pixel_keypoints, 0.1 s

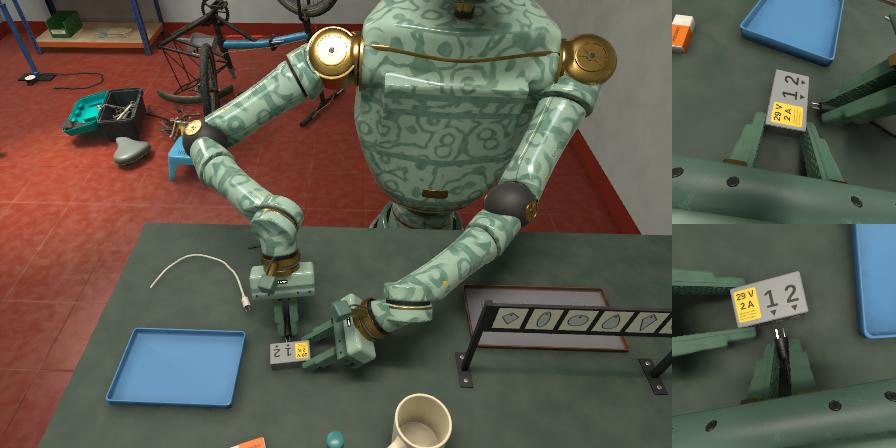R -89 192 851, 5 94 33, -100 8 -6, 13. L -46 228 816, -78 50 38, -10 -70 71, 39. Camera 751, -1 -71 -70

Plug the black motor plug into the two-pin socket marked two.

R442561504456647504441650504 L527646502472671497474707507
